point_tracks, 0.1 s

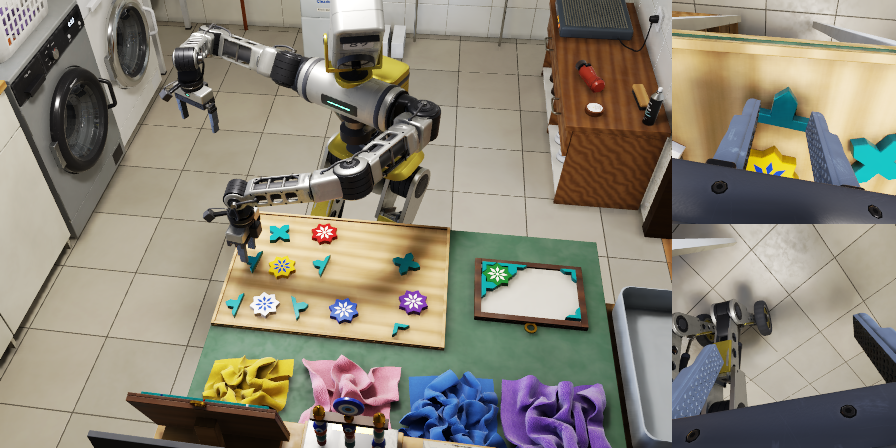R -395 -299 1993, 3 69 72, -81 -40 42, 110. L -234 73 1825, 3 70 72, 30 -69 66, 40. Base. Camera 1413, -3 -69 -72
0: (191.3, 85.5, 1.906)
1: (215.4, 127.6, 1.965)
2: (182.8, 112.5, 2.020)
10: (241.1, 218.8, 1.739)
11: (251.2, 242.5, 1.844)
12: (242.5, 258.6, 1.805)
base: (0.000, 0.000, 0.000)

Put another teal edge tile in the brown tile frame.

0: (191.3, 85.4, 1.906)
1: (215.5, 127.6, 1.965)
2: (182.8, 112.5, 2.020)
10: (242.1, 223.8, 1.751)
11: (252.1, 246.9, 1.857)
12: (243.3, 263.0, 1.818)
